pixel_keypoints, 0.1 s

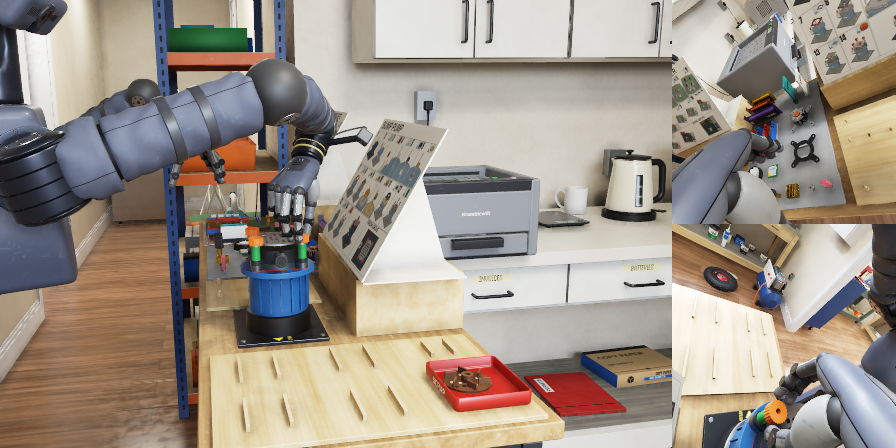R -63 15 1187, -1 99 16, -40 15 -91, 31, tips 15 24 125, 23 70 126, 6 69 125, -10 40 66, -21 39 59. L -319 -99 1527, 1 98 20, -85 12 -52, 96, tips 15 12 123, 21 -106 124, 4 -106 125, -13 -107 122, -28 -104 102. Base. Camera 446, -1 -98 -20

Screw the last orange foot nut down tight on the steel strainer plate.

R464411499471508502458515497t500500500l500500500 L359356500 B500500500
